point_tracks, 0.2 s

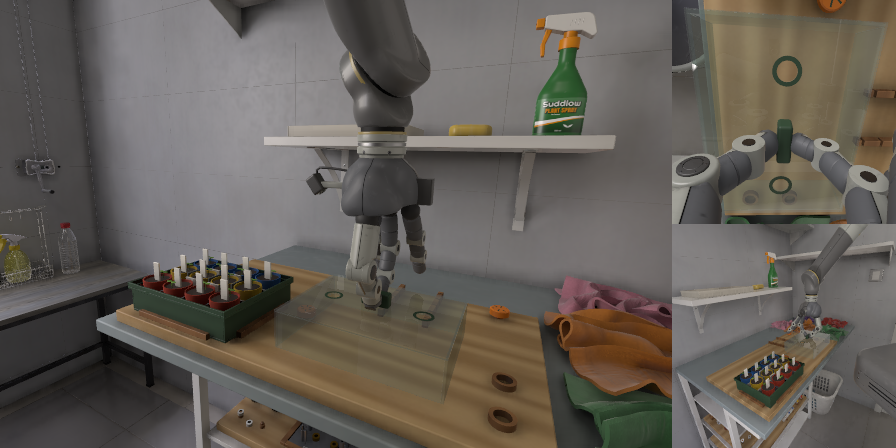R 55 87 455, -1 97 24, 46 -21 86, 7, tips 0 -16 175, 30 108 171, 0 15 177, -30 110 168. Base. Camera 294, 3 -98 -19
0: (378.9, 199.8, 0.427)
1: (371.9, 291.5, 0.443)
2: (379.2, 283.9, 0.467)
3: (0.000, -0.016, 0.175)
4: (0.030, 0.108, 0.171)
5: (0.000, 0.015, 0.177)
6: (-0.030, 0.110, 0.168)
base: (0.000, 0.000, 0.000)

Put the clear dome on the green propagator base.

0: (379.5, 168.6, 0.420)
1: (373.4, 262.1, 0.439)
2: (378.8, 257.6, 0.457)
3: (0.000, 0.004, 0.165)
4: (0.030, 0.109, 0.169)
5: (0.000, -0.016, 0.161)
6: (-0.030, 0.102, 0.173)
